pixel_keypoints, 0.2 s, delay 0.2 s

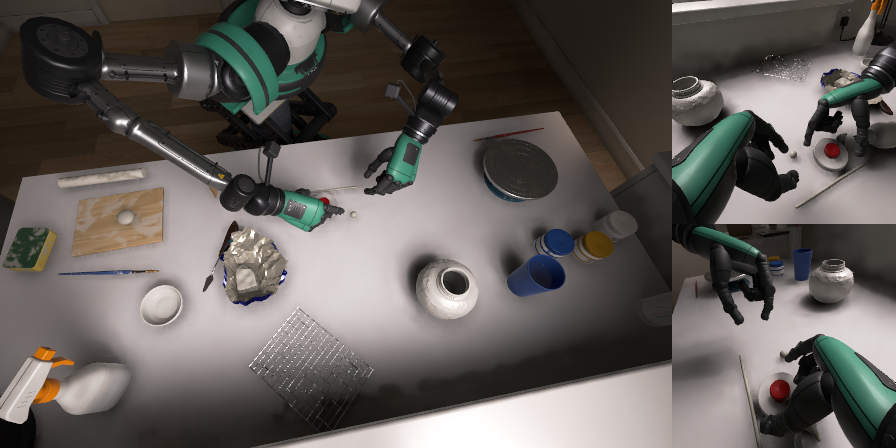R -30 -54 767, 32 -16 93, 85 48 -21, 57, tips 15 -2 124, 15 95 126, 6 44 75, -10 40 66, -21 39 59. L 75 -95 729, -58 31 75, 2 -92 40, 15, tips 15 -26 124, 15 -67 125, 6 -44 75, -10 -40 66, -22 -39 60. Camera 708, 2 -43 -90

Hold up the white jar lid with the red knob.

R466478514474458511498478513t500500500i500500500m500500500r500500500l500500500 L570400500531425502532448498t500500500i500500500m500500500r500500500l500500500
